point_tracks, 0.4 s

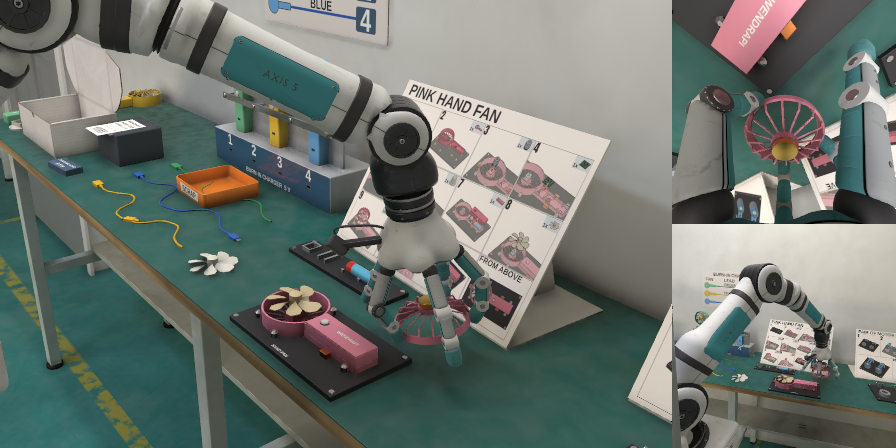R 119 118 938, 20 89 40, 86 -36 36, 89, tips 0 -50 146, 100 -32 140, 31 43 146, -32 44 146, -89 -29 145. Base. Camera 545, 0 -92 -40
0: (414.0, 232.4, 0.890)
1: (393.3, 333.7, 0.918)
2: (462.9, 299.1, 0.958)
3: (0.000, -0.050, 0.146)
4: (0.100, -0.032, 0.140)
5: (0.031, 0.043, 0.146)
6: (-0.032, 0.044, 0.146)
7: (-0.089, -0.029, 0.145)
base: (0.000, 0.000, 0.000)

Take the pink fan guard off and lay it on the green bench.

0: (458.2, 266.6, 0.893)
1: (421.6, 360.4, 0.921)
2: (482.6, 340.9, 0.960)
3: (0.000, -0.016, 0.133)
4: (0.100, -0.033, 0.140)
5: (0.010, 0.016, 0.136)
6: (-0.011, 0.015, 0.137)
